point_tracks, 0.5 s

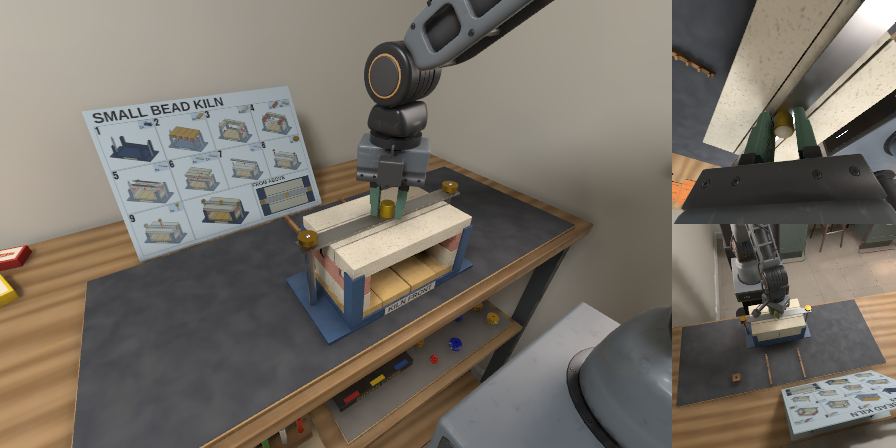R 81 -29 478, 0 82 57, 97 13 -19, 26. Base. Camera 410, -1 -82 -57
0: (395.2, 128.1, 0.409)
1: (372.0, 202.6, 0.482)
2: (401.5, 206.1, 0.473)
base: (0.000, 0.000, 0.000)

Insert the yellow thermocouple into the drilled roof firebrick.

0: (397.3, 111.7, 0.396)
1: (362.6, 189.5, 0.473)
2: (414.6, 195.4, 0.458)
